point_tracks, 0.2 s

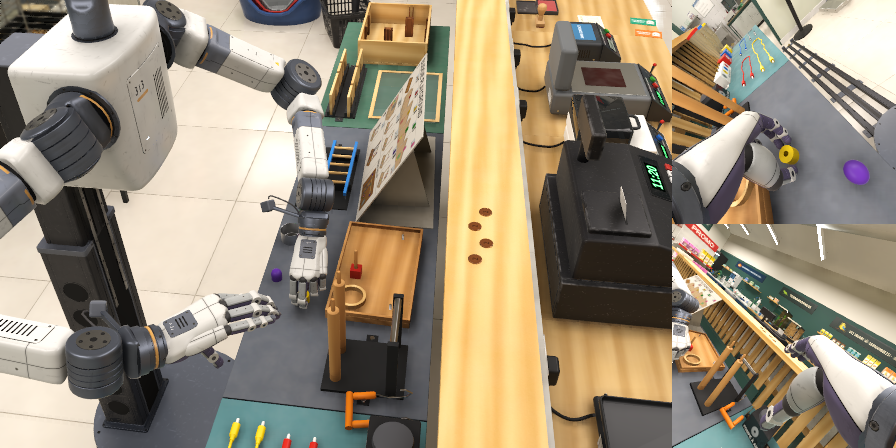R -142 163 1024, 56 37 74, 64 -76 -11, 96, tips 15 -12 123, 21 106 124, 4 106 125, -13 107 122, -28 104 102. L -72 153 1492, 2 77 64, 15 -63 76, 33, tips 15 -23 124, 24 -71 125, 6 -71 125, -10 -41 66, -21 -39 59. Camera 1887, -2 -77 -64
0: (181.9, 309.7, 0.935)
1: (216.0, 360.0, 1.030)
2: (264.5, 302.7, 1.017)
3: (0.015, -0.012, 0.123)
4: (0.021, 0.106, 0.124)
5: (0.004, 0.106, 0.125)
6: (-0.013, 0.107, 0.122)
7: (-0.028, 0.104, 0.102)
10: (299.5, 251.9, 1.416)
11: (304.6, 284.3, 1.512)
12: (299.9, 301.6, 1.472)
13: (0.015, -0.023, 0.124)
14: (0.024, -0.071, 0.125)
15: (0.006, -0.071, 0.125)
16: (-0.010, -0.041, 0.066)
17: (-0.021, -0.039, 0.059)

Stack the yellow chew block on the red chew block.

0: (181.8, 309.7, 0.935)
1: (215.9, 360.0, 1.030)
2: (264.4, 302.7, 1.017)
10: (299.4, 252.6, 1.417)
11: (303.8, 287.6, 1.507)
12: (300.6, 299.4, 1.480)
13: (0.015, -0.030, 0.124)
14: (0.024, -0.065, 0.125)
15: (0.006, -0.064, 0.125)
17: (-0.021, -0.040, 0.059)
